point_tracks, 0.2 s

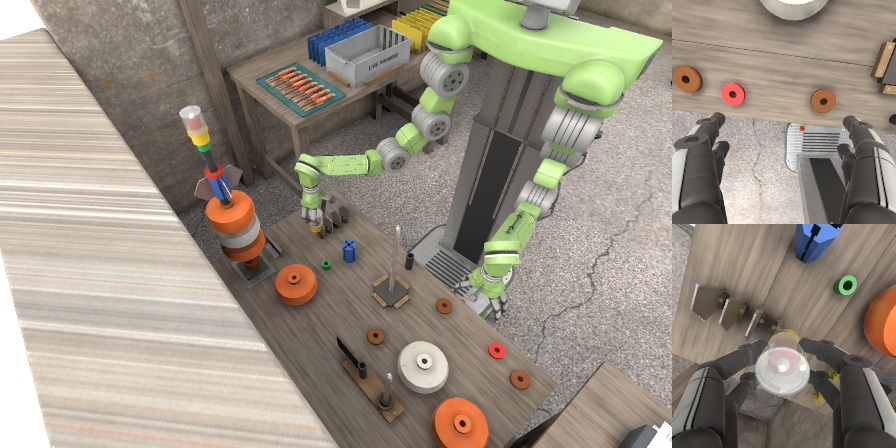R -78 -28 1454, 5 64 77, -38 73 -58, 32, tips 18 -24 146, 18 24 145, -18 23 145, -18 -23 146. L 437 234 1172, 6 63 77, -69 -53 49, 126, tips 18 74 147, 18 -74 147, -18 -74 147, -18 74 147. Base. Camera 1235, -6 -63 -77
0: (311.5, 193.7, 1.362)
1: (317.3, 210.8, 1.470)
2: (311.7, 220.7, 1.439)
3: (0.018, -0.024, 0.146)
4: (0.018, 0.024, 0.145)
5: (-0.018, 0.023, 0.145)
6: (-0.018, -0.023, 0.146)
10: (487.5, 279.1, 1.079)
11: (457.5, 284.9, 1.208)
12: (499.3, 315.1, 1.136)
13: (0.018, 0.074, 0.147)
14: (0.018, -0.074, 0.147)
15: (-0.018, -0.074, 0.147)
16: (-0.018, 0.074, 0.147)
base: (0.000, 0.000, 0.000)

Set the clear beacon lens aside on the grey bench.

0: (311.9, 193.5, 1.364)
1: (317.2, 211.7, 1.468)
2: (313.2, 218.7, 1.446)
3: (0.017, -0.004, 0.139)
4: (0.020, -0.006, 0.133)
5: (-0.016, -0.006, 0.133)
6: (-0.016, 0.006, 0.133)
10: (487.8, 278.9, 1.079)
11: (457.7, 284.8, 1.208)
12: (499.4, 314.9, 1.136)
base: (-0.005, 0.002, -0.005)
